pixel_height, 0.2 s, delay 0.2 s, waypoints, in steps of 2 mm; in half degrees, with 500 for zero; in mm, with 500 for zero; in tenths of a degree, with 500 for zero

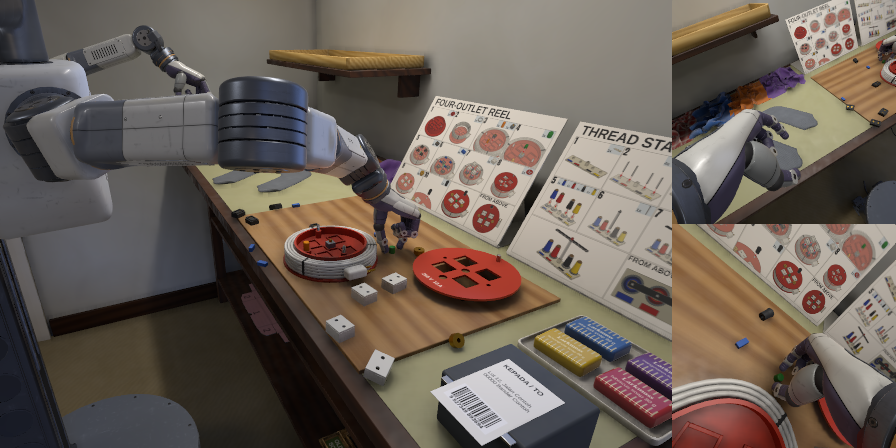R 118 399 829, 0 100 0, 89 0 46, 10, tips 15 29 125, 16 65 126, 6 44 75, -10 40 66, -21 40 59. L -403 195 1304, 11 93 -36, -95 -2 -32, 27, tips 15 -14 124, 21 -77 125, 6 -34 76, -9 -32 67, -20 -34 61. Base. Camera 1225, 0 39 92, 100 0 0

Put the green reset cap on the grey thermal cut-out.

R392245412500500500490t500509500i500493500m500500500r500500499l499500500 L194107515500500500501t499500500i500500500m500500500r500501501l501500501 B500500500
